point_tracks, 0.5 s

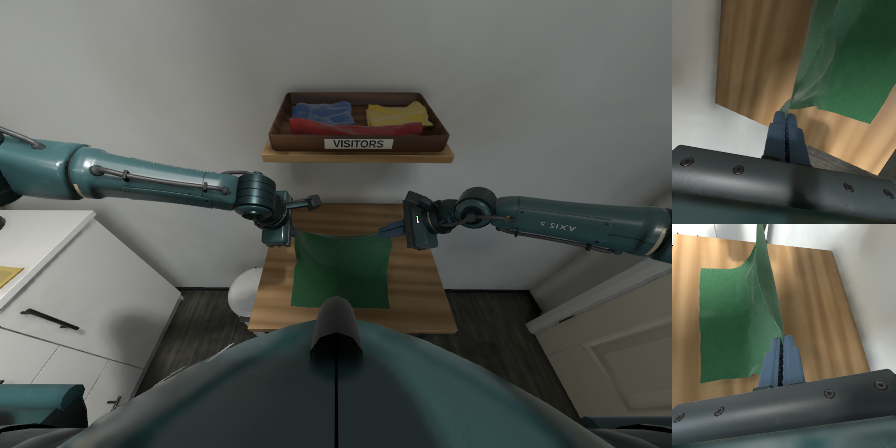R 124 21 562, -62 25 74, 0 -95 32, 2. L -113 19 561, 8 30 95, 1 95 -30, 2. Base. Head 0 48. Camera 596, 0 -67 -74
0: (428.9, 219.1, 0.473)
1: (384.5, 235.8, 0.559)
2: (384.0, 227.4, 0.566)
10: (273.3, 214.3, 0.447)
11: (289.7, 234.8, 0.558)
12: (290.1, 226.4, 0.565)
base: (0.000, 0.000, 0.000)
head: (0.001, 0.838)

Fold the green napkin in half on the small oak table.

0: (419.1, 217.6, 0.519)
1: (380.5, 231.5, 0.610)
2: (380.1, 223.3, 0.615)
10: (278.0, 215.2, 0.496)
11: (293.4, 230.0, 0.610)
12: (293.6, 221.8, 0.615)
head: (0.003, 0.836)
